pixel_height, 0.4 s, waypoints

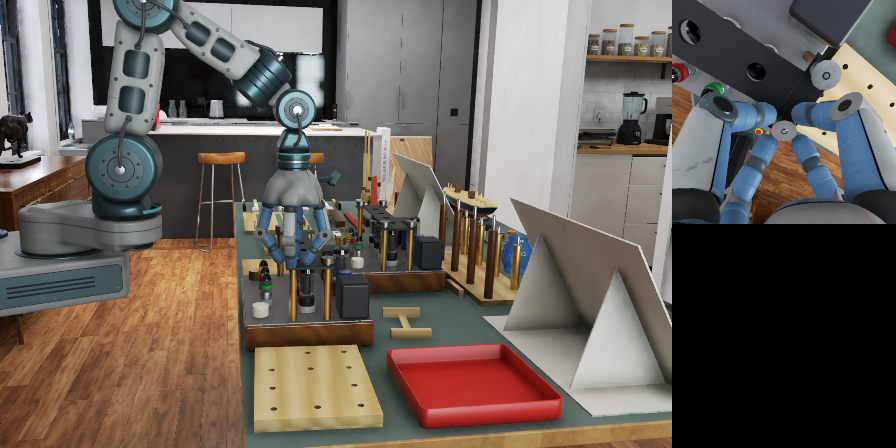R -72 291 1081, 0 100 0, -6 0 -100, 28, tips 0 -23 157, 24 0 157, 0 24 157, -23 0 157. Base. Camera 470, 0 21 98, 100 -2 0

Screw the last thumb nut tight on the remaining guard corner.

R292251185500500500506t500497501i504500501m500503500r496500501 B500500500
